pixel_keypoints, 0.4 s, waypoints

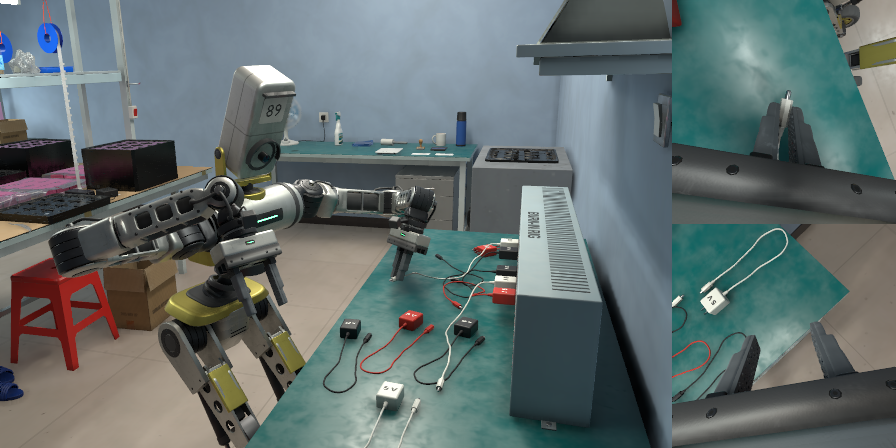R -122 138 1006, 38 91 -17, -76 20 -62, 54. L 163 135 1533, -29 96 5, -56 -21 80, 11. Base. Camera 605, -3 -96 -27

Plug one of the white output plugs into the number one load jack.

R405522500 L589469523582534507588536518 B500500500
